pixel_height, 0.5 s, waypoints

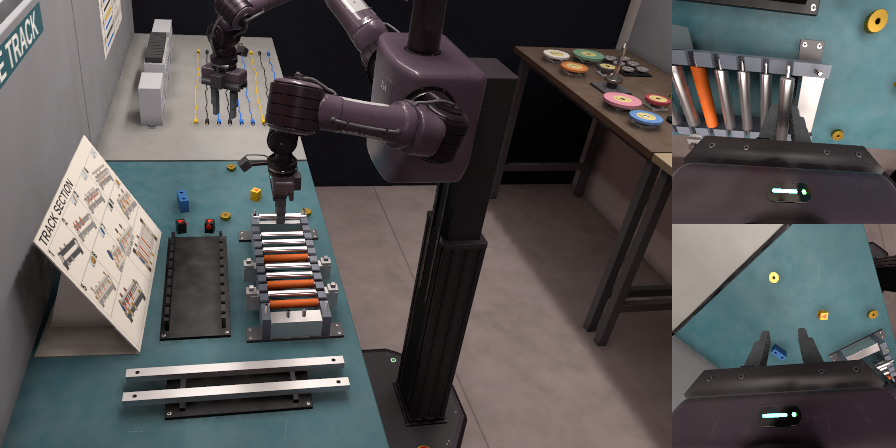R -244 679 1595, 0 100 -1, 94 0 -35, 40. L -68 811 1300, 0 100 0, -17 0 99, 17. Base. Camera 898, 4 53 84, 100 -8 0

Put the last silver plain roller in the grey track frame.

R223111218500500500500 L280217080501500500483 B500500500
